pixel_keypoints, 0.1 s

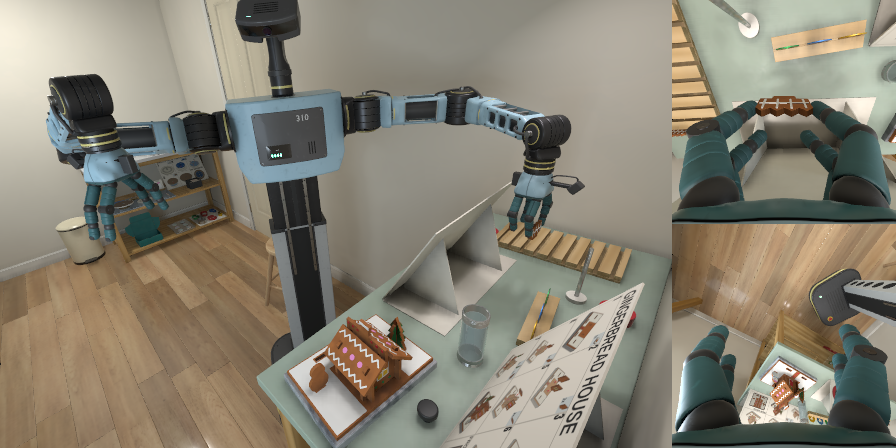R -400 -13 633, 8 89 45, 27 -46 85, 112, tips 19 -66 131, 19 66 131, -19 66 131, -19 -66 131. L 466 0 789, 9 89 46, -76 36 -54, 52, tips 19 34 132, 19 -34 131, -19 -27 130, -19 27 131. Base. Camera 606, -8 -89 -45

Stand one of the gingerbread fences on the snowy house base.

R272399500267513500321468500t500500500i500500500 L683439431668519440680506431t500493499i500510499m500503499r500497499 B500500500
